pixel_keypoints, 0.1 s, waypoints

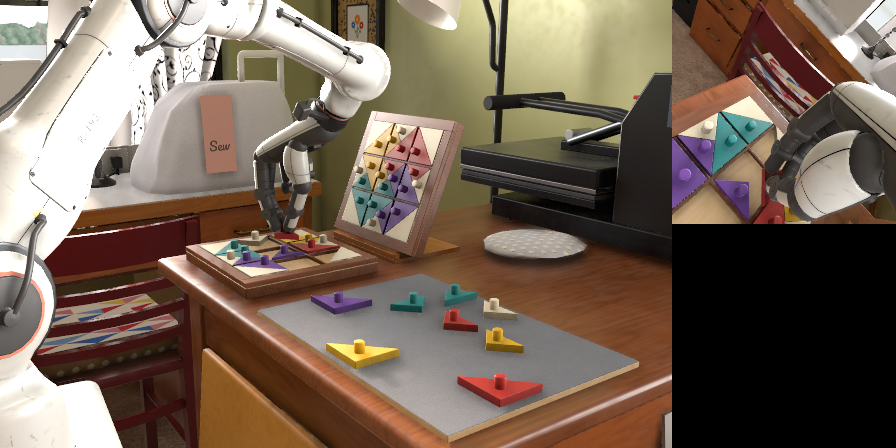R -89 -7 1221, -1 97 26, -79 -17 59, 2, tips 22 55 176, 34 76 178, 9 78 178, -15 61 79, -31 59 72. Camera 371, 0 -97 -24

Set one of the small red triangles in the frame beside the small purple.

R453401491453504499446500496t500509497i500498499m500493497r500500500l501500500
